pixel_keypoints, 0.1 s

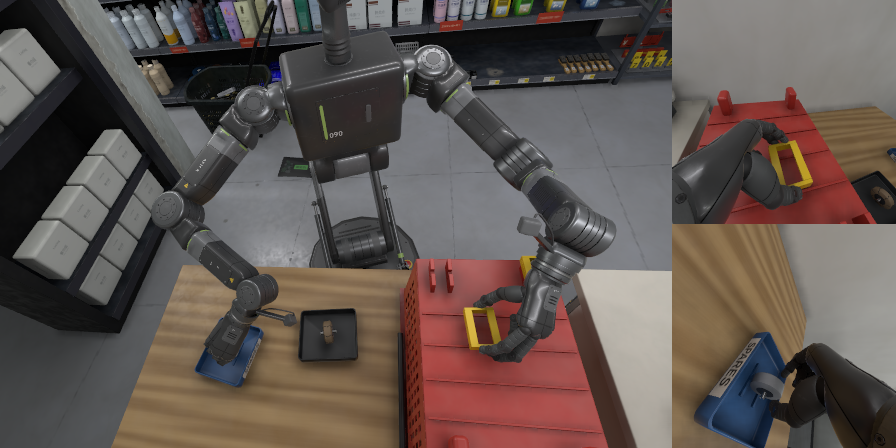R -281 309 873, -45 36 82, -31 80 -52, 23, tips 15 21 124, 15 73 126, 6 43 74, -10 41 66, -21 39 59. L 265 182 613, -54 48 69, 2 -81 58, 65, tips 14 -8 124, 25 -88 125, 6 -88 125, -11 -43 56, -22 -42 51. Base. Camera 908, -13 -58 -80

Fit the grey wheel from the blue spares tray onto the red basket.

R400676511394667512385696508t500500500i500500500m500500500r500500500l500500500 L712619500643623493651681507t504451486i499526497m499525495r500500500l500500500 B500500500
